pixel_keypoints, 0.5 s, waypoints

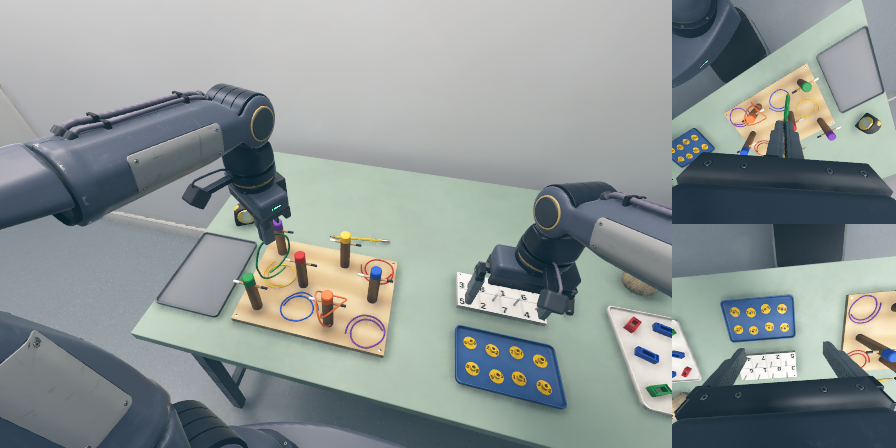R 295 138 555, 0 70 72, -97 -17 17, 110. L -122 19 563, 0 69 72, -65 -55 52, 3. Base. Head 14 46. Camera 1505, 0 -69 -72

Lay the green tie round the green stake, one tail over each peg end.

R699554499708629500629605500 L377451464397524470395536469 B500500500
